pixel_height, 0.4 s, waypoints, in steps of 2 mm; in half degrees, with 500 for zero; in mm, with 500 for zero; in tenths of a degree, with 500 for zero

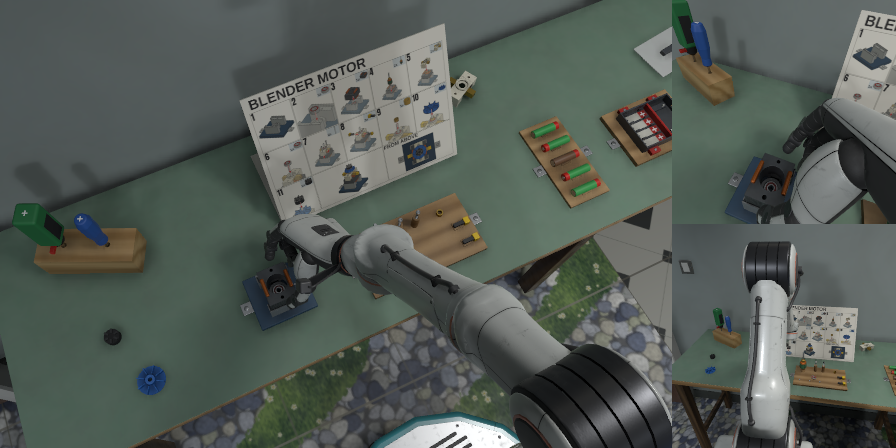R -99 1031 339, -38 89 -25, -44 6 90, 55, tips 21 14 177, 21 119 178, 9 62 105, -14 57 93, -31 55 84. Base. Camera 1928, 0 92 40, 100 0 0

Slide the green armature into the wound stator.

R285269460500499500499t500500500i500500500m500500500r500500500l501500499 B500500500
